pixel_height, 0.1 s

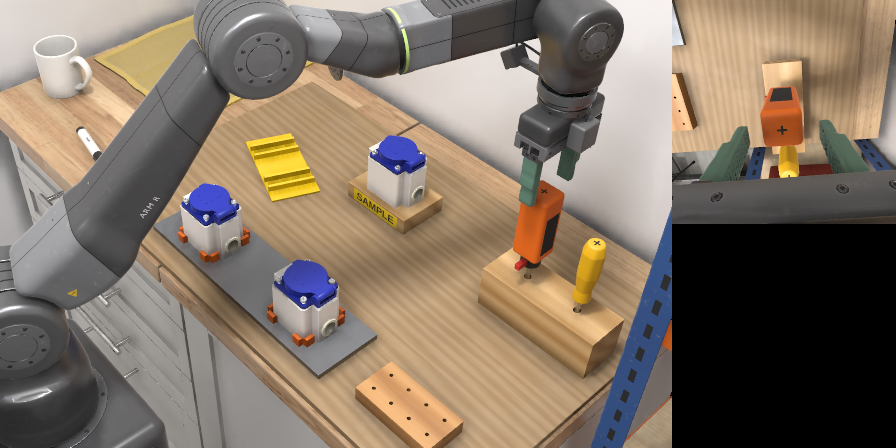R 278 739 903, 0 100 0, 74 0 67, 68. Base. Camera 991, 1 67 74, 100 -1 0

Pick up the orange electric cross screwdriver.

R542198226500501499500 B500500500
